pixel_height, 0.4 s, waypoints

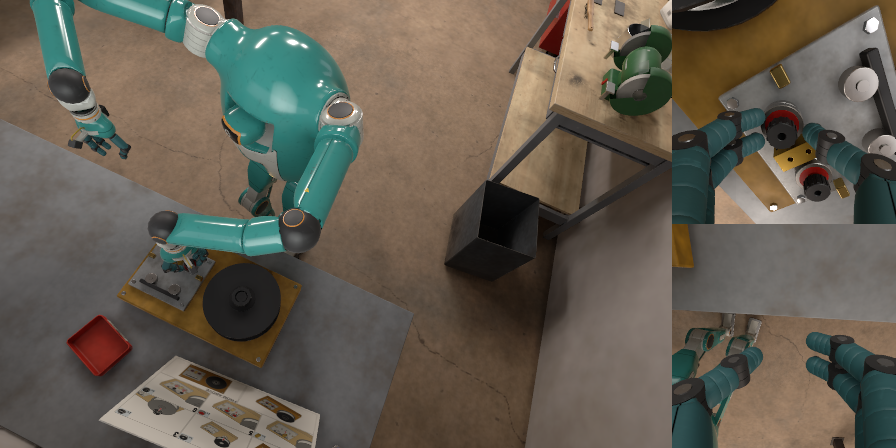R -485 895 613, 1 100 1, -95 0 30, 36, tips 0 -27 146, 12 26 147, -12 26 147. L -266 1007 340, 0 100 -1, -82 -1 -57, 31, tips 0 25 146, 12 -24 147, -12 -24 146. Base. Camera 1103, 13 89 43, 99 -14 0

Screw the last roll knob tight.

R112150209500500500499t500501500i500501499m500500500 L187262096500497500491t500495500i500506500m500504500 B500500500
